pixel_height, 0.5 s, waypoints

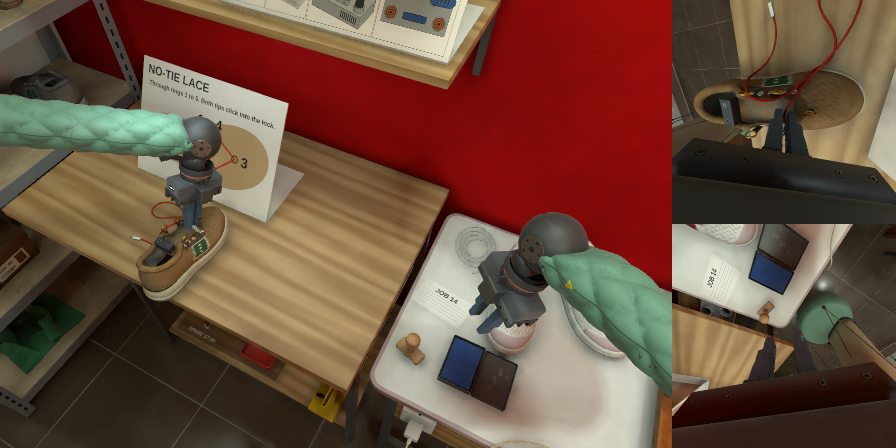R 242 732 371, -26 97 -5, 21 0 -98, 24. L -331 829 662, -25 93 -27, 64 37 67, 6. Base. Camera 928, -1 79 62, 100 1 0

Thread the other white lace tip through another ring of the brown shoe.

R480318196 L194224099500500500501
